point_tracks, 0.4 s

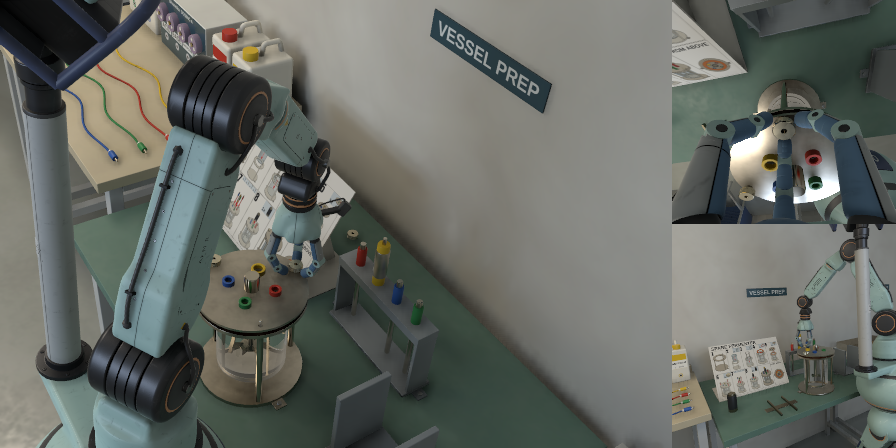R -76 76 1483, -8 76 65, -11 64 -76, 29, tips 0 -23 147, 20 11 146, -18 12 146. Base. Camera 2036, 8 -76 -65
0: (297.5, 214.6, 1.406)
1: (296.1, 255.1, 1.502)
2: (292.1, 272.9, 1.465)
3: (0.000, -0.023, 0.147)
4: (0.020, 0.011, 0.146)
5: (-0.018, 0.012, 0.146)
base: (0.000, 0.000, 0.000)

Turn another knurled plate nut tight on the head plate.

0: (297.4, 214.3, 1.406)
1: (293.4, 254.1, 1.504)
2: (295.1, 274.0, 1.463)
3: (0.000, -0.026, 0.146)
4: (0.022, 0.013, 0.146)
5: (-0.022, 0.013, 0.146)
